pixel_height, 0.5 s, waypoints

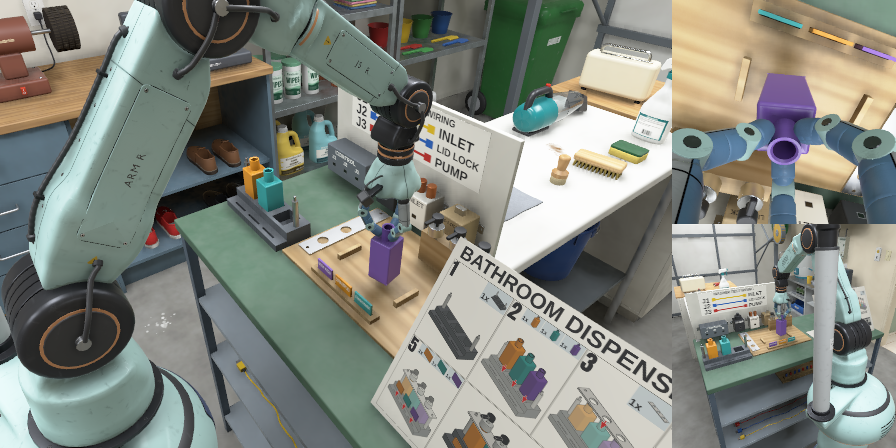R 99 528 712, 0 100 0, -42 0 91, 17, tips 0 -16 145, 15 8 145, -14 7 144. Base. Camera 679, 0 59 81, 100 -1 0

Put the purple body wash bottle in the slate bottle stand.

R368187218499504500485t500518490i478486485m522489486 B500500500
